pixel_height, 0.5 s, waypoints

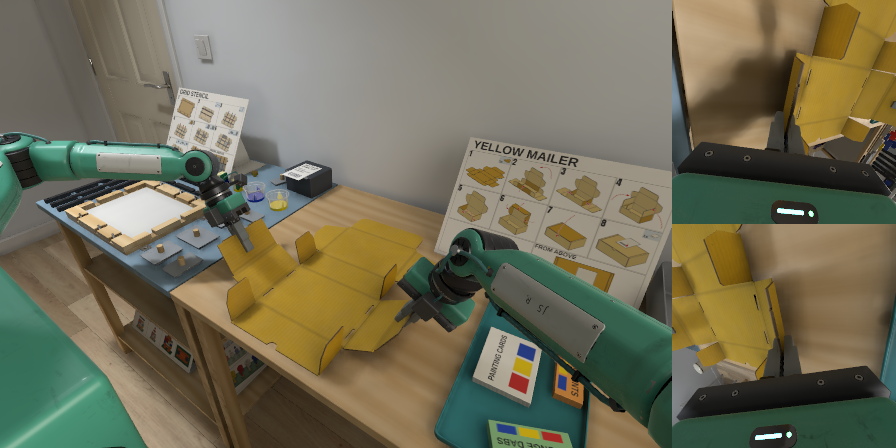R 113 487 458, -41 87 29, 71 50 -49, 2. L -219 486 685, 42 86 -28, 71 -51 -49, 2. Base. Camera 562, -1 53 85, 100 2 0

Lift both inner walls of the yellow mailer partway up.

R370284117477500467498 L265242111522500533498 B500500500
